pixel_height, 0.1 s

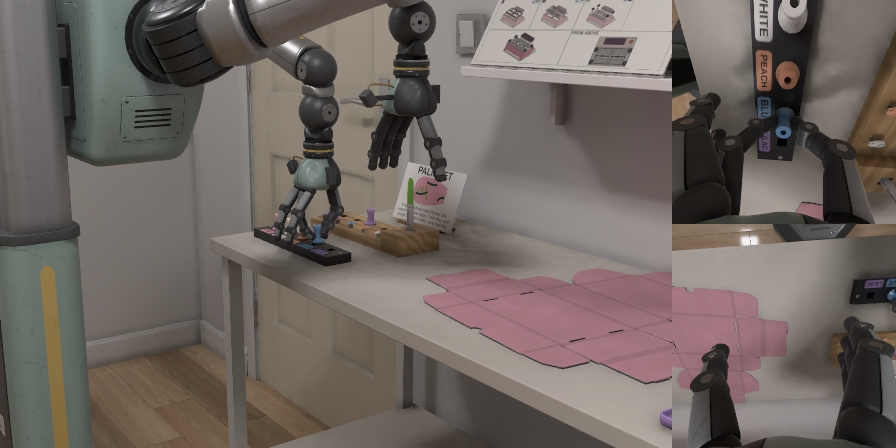R 122 240 1433, 0 100 0, -57 0 82, 126, tips 0 -75 145, 23 74 147, 0 74 147, -23 74 147. L -39 403 1643, -2 100 -1, 84 3 55, 9, tips 0 14 145, 23 -77 145, 0 -13 147, -23 -78 145. Base. Camera 448, 0 23 97, 100 1 0

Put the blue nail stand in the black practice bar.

R409165208t500500500i500500500m500500500r500500500 L317234038500500500491t500492497i500499500m500512495r500500500 B500500500
